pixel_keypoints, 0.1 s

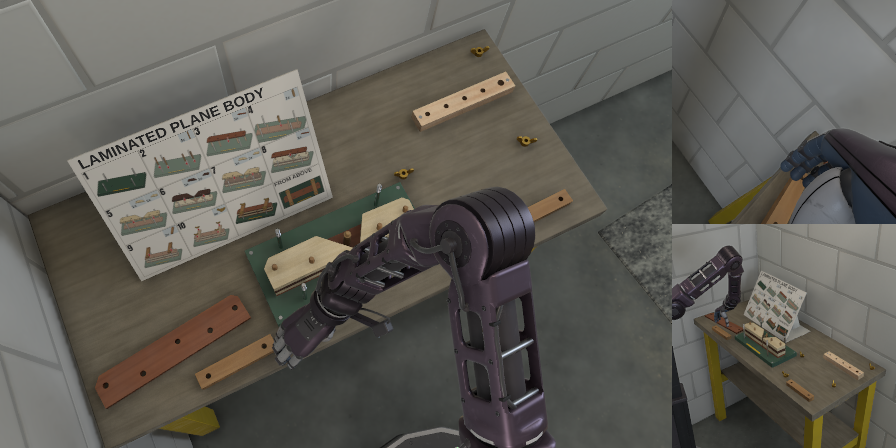R -43 203 1017, -1 35 94, -78 58 -23, 68, tips 12 -1 105, 17 80 106, 4 80 105, -11 80 103, -23 81 89. Base. Camera 1177, 1 -35 -94

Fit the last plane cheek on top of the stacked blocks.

R458661508483662505440701509t500500500i500500500m500500500r500500500l500500501
